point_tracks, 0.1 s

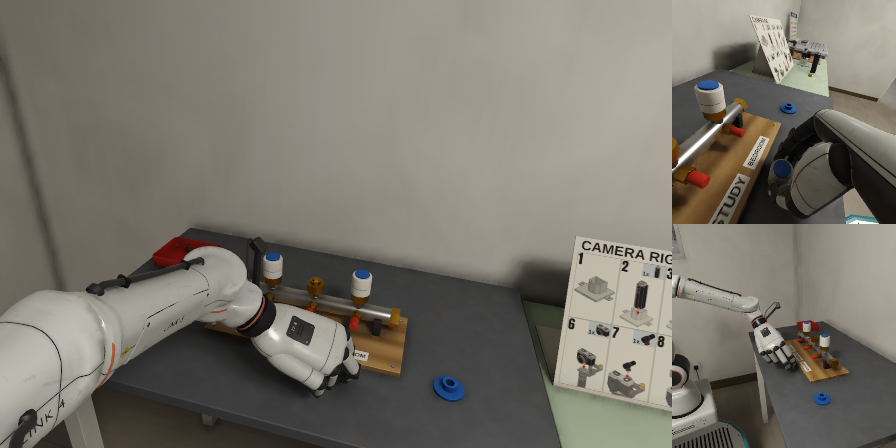R -27 253 761, 5 64 77, 96 17 -20, 31, tips 22 39 176, 34 91 178, 8 92 178, -14 58 85, -30 57 77. Base. Camera 595, 8 -89 -44
0: (314.8, 333.7, 0.669)
1: (307.1, 359.3, 0.766)
2: (333.9, 366.0, 0.756)
3: (0.022, 0.039, 0.176)
4: (0.034, 0.091, 0.178)
5: (0.008, 0.092, 0.178)
6: (-0.014, 0.058, 0.085)
7: (-0.030, 0.057, 0.077)
base: (0.000, 0.000, 0.000)

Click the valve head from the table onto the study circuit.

0: (315.1, 326.1, 0.664)
1: (311.2, 353.8, 0.760)
2: (330.2, 358.5, 0.752)
3: (0.024, 0.071, 0.166)
4: (0.032, 0.075, 0.173)
5: (0.008, 0.076, 0.171)
6: (-0.014, 0.058, 0.082)
7: (-0.030, 0.058, 0.075)
